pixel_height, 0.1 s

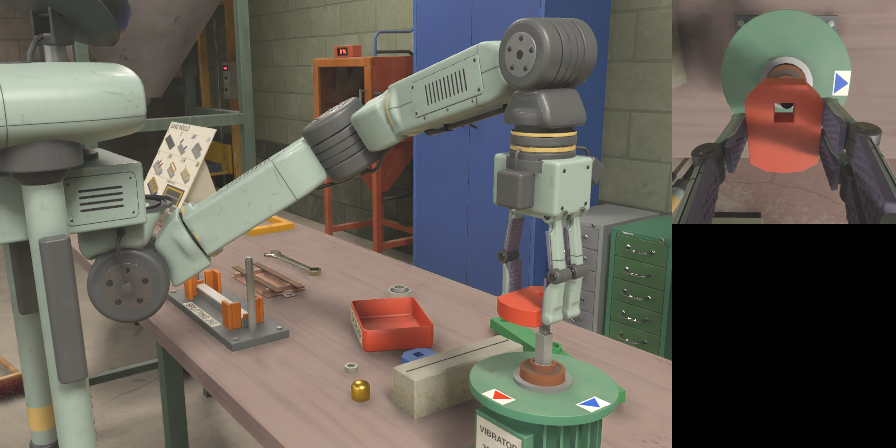R 204 244 687, 0 100 0, 54 0 -84, 54. Base. Camera 469, -1 23 97, 100 2 0

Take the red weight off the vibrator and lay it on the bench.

R529275237500500500490 B500500500
